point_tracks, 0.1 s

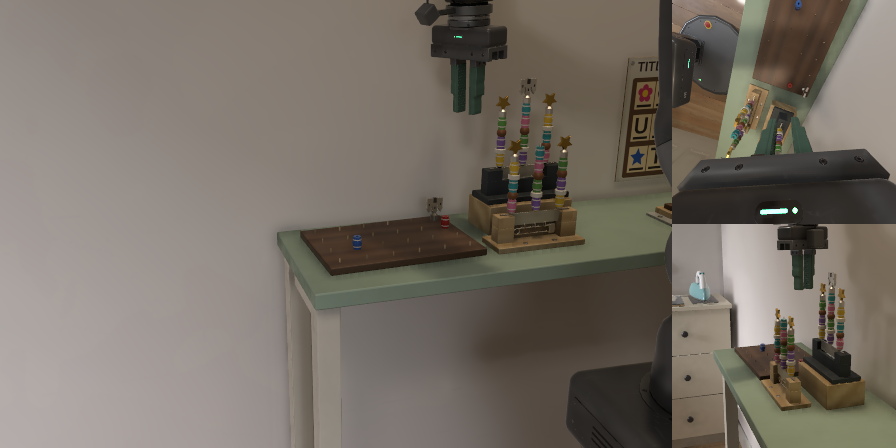R 204 -185 1169, 4 94 34, -67 -23 71, 20. Camera 1262, -1 -95 -33
0: (467.7, 25.0, 1.129)
1: (476.5, 105.8, 1.155)
2: (456.1, 102.8, 1.183)

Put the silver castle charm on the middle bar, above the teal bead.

0: (451.9, 54.4, 1.157)
1: (466.9, 132.1, 1.187)
2: (433.4, 128.6, 1.214)
